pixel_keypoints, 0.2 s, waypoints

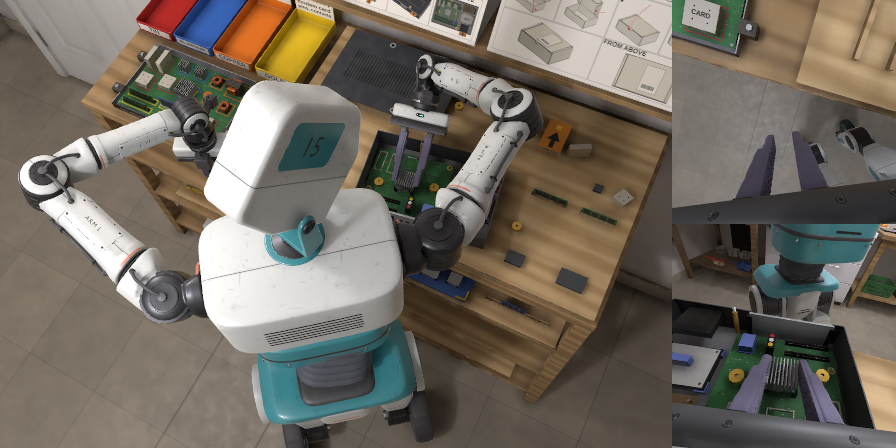R 166 -107 1592, -21 95 22, -94 -26 22, 41. L -267 -103 1582, 10 44 89, 99 2 -12, 26. Base. Camera 1448, -10 -44 -89

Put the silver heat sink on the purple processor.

R581365510573441514564437508 L372391501396432501377432501 B500500500
